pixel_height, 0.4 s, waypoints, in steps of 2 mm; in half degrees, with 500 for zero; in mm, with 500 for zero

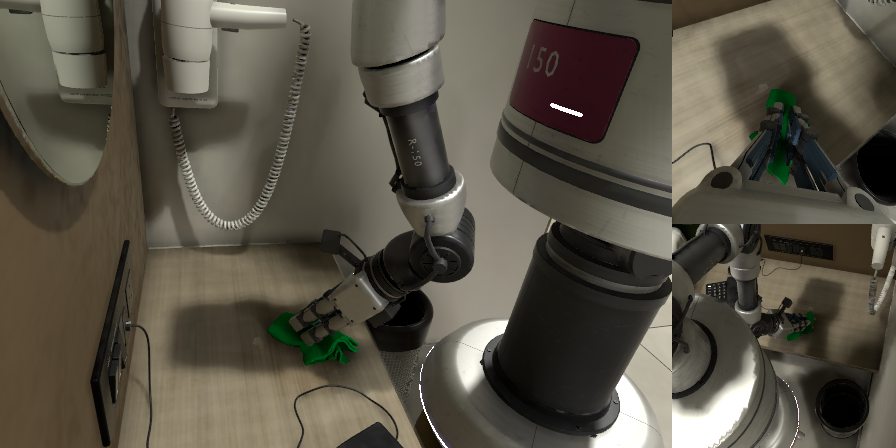R 15 461 536, -54 79 29, 48 1 87, 10. Camera 907, 5 47 88, 99 -11 0

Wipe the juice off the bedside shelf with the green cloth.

R302309222500508500495
